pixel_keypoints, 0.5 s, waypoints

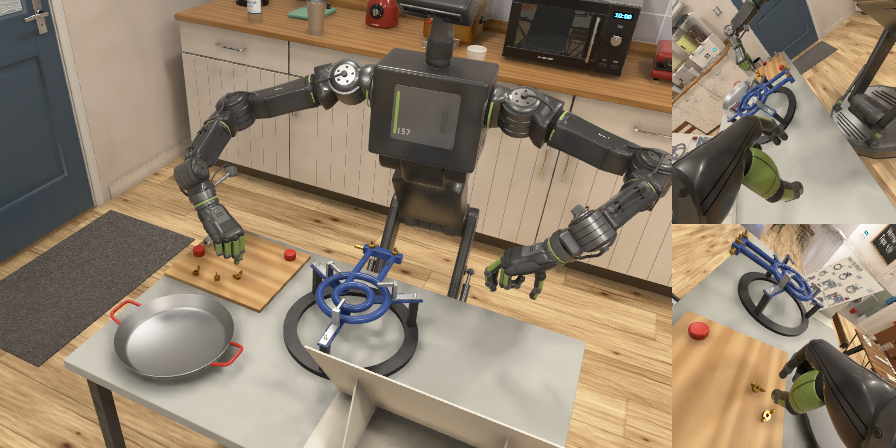R -253 79 1446, -2 84 55, 74 38 -56, 8, tips 15 30 125, 15 63 126, 7 43 74, -10 40 66, -22 39 59. L 377 137 1260, -3 80 59, 93 23 -28, 66, tips 15 -6 124, 23 -87 125, 6 -87 125, -10 -40 66, -22 -39 60. Base. Camera 967, 3 -83 -56

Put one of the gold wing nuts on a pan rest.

R391492507390550506398557506t500500500i499501500m500500500r500500500l500500500 L687529500698604499654586501t500500500i500500500m500499500r500500500l501500500 B500500500
